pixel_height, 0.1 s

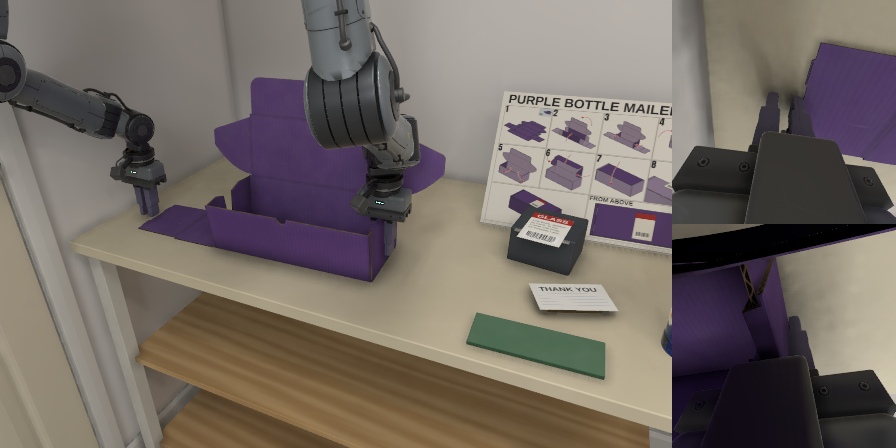R 78 528 884, 0 100 0, 91 0 -41, 13. L -471 550 1124, -4 100 1, 91 4 -41, 14. Base. Camera 567, -2 47 88, 100 3 0

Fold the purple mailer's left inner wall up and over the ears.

R382247035500500500496 L151211011500500500500 B500500500
